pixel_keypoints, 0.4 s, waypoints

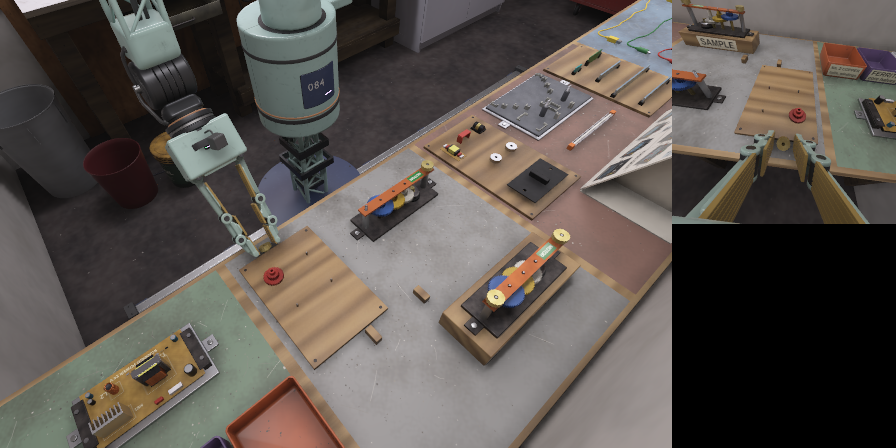R -154 29 764, 45 85 29, -77 53 -35, 37. Camera 648, -4 -61 -79

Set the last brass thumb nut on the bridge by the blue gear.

R393443500429516492420523509
